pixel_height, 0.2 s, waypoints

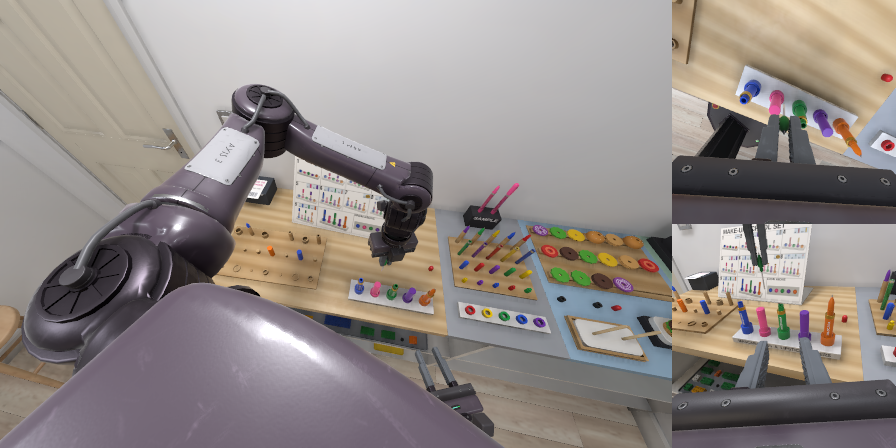R 223 629 75, -17 22 96, 99 0 17, 33. L 140 575 302, 0 100 -1, 99 1 16, 10. Base. Head 34 53. Camera 772, 0 80 60, 100 0 0

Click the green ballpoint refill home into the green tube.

R427354143500500500500 L397268197500500500490 B500500500
